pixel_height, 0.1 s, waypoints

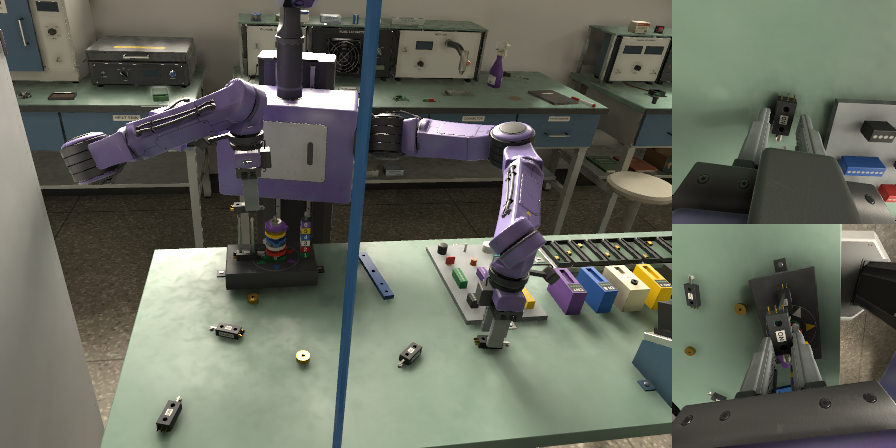R -150 514 953, 6 100 -5, -14 5 99, 21. L 339 667 748, 0 100 0, -1 0 100, 33. Base. Camera 698, 3 51 86, 100 -5 0

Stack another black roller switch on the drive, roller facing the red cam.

R251208166500500500479 L489338015 B500500500
